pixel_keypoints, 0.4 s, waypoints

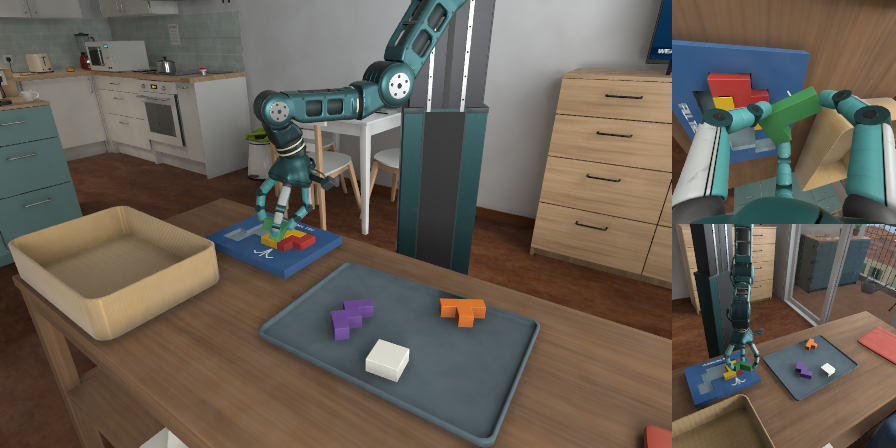R -122 -3 922, -26 93 26, -84 -9 -53, 66, tips 0 -26 152, 46 26 153, -40 23 152. Base. Camera 475, -2 -91 -42

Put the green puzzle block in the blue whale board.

R453412542457484554437493543t500508497i491495500m513492497
